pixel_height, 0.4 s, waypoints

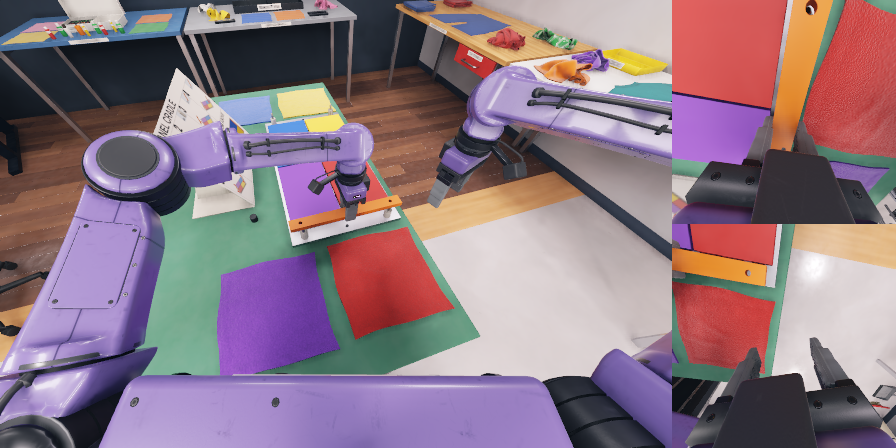R 254 380 362, 0 100 -1, 80 1 61, 71. L 33 477 386, 0 100 0, 30 0 -95, 31. Base. Head 0 54. Camera 562, 0 81 58, 100 0 0

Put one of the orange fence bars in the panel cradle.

R445192182 L348210083500500500490 B500500500
